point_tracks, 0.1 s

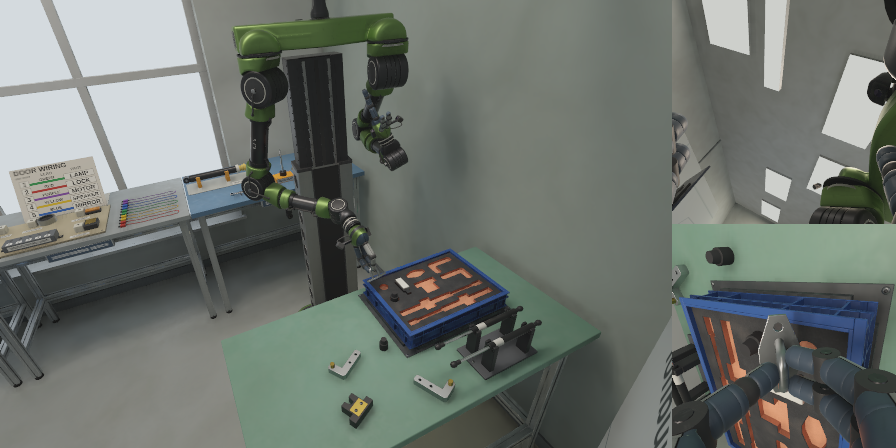R 123 149 1254, 40 92 2, -32 12 94, 3, tips 0 -11 145, 12 10 146, -12 9 147. L 134 -405 1231, -29 -47 -83, -41 -73 55, 126, tips 0 75 145, 12 -74 147, -12 -74 147. Base. Camera 930, -7 -86 -51
0: (356.9, 234.4, 1.251)
1: (372.0, 266.1, 1.243)
2: (369.2, 266.1, 1.265)
3: (0.000, -0.011, 0.145)
4: (0.012, 0.010, 0.146)
5: (-0.012, 0.009, 0.147)
10: (380.7, 128.3, 1.331)
11: (364.6, 92.7, 1.271)
12: (384.7, 116.2, 1.191)
13: (0.000, 0.075, 0.145)
14: (0.012, -0.074, 0.147)
15: (-0.012, -0.074, 0.147)
base: (0.000, 0.000, 0.000)

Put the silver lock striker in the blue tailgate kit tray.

0: (377.4, 227.8, 1.253)
1: (388.7, 260.0, 1.263)
2: (385.8, 259.2, 1.283)
3: (0.000, -0.003, 0.142)
4: (0.012, 0.004, 0.144)
5: (-0.012, 0.002, 0.144)
10: (381.0, 128.4, 1.331)
11: (364.9, 92.7, 1.271)
12: (385.0, 116.2, 1.191)
